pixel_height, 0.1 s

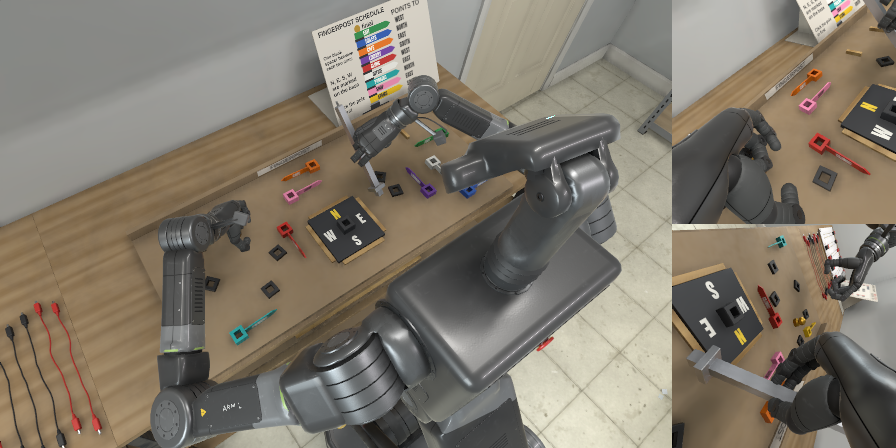R 78 842 735, -30 90 30, -70 0 -71, 11, tips 16 34 124, 23 60 125, 6 59 126, -10 43 56, -22 42 50. L -192 850 511, 38 93 3, 9 0 -100, 24, tips 16 -20 106, 17 -75 108, 6 -43 74, -10 -40 66, -21 -39 59. Base. Camera 1004, 1 85 53, 100 -1 0

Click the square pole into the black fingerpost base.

R360159177509467514489t502521492i499491496m500489495r500499500l501500500 L249231154500500500499t500500500i500500500m500500500r500500500l500500500 B500500500
